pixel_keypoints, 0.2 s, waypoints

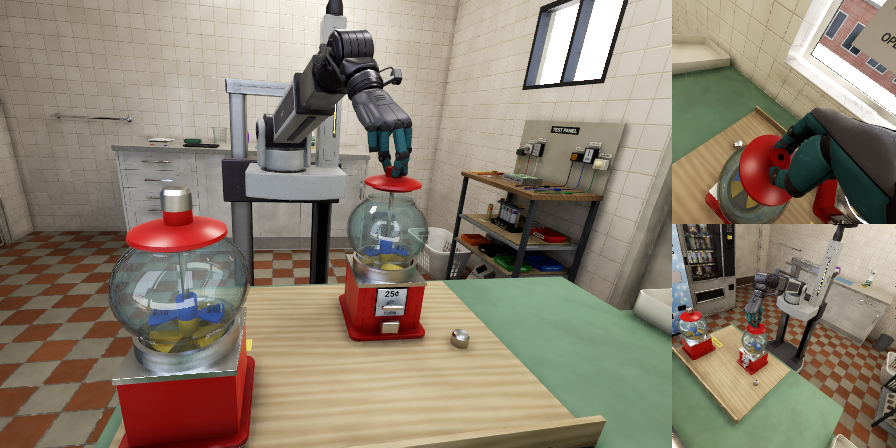R 103 -100 577, 11 92 38, 37 32 -87, 22, tips 15 27 122, 24 63 123, 6 64 123, -8 28 65, -17 31 57. Base. Camera 401, 6 -95 -32

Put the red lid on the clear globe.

R552322509552425497559430519t501517495i498491498m500492497r500500499l501500501 B500500500
